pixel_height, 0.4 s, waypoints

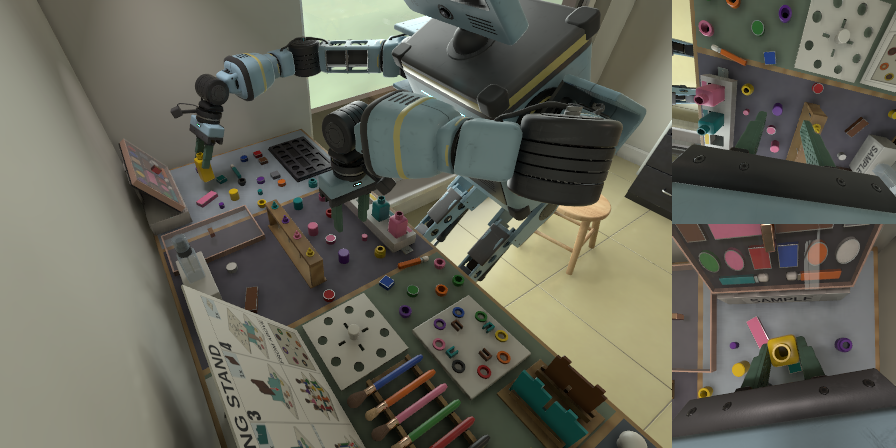R -415 570 895, -31 90 -29, -68 0 73, 35. L 14 494 540, 0 100 0, -86 0 -52, 48. Base. Camera 666, -2 68 73, 100 3 0

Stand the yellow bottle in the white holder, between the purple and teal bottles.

R246157129501451500494 L350219171
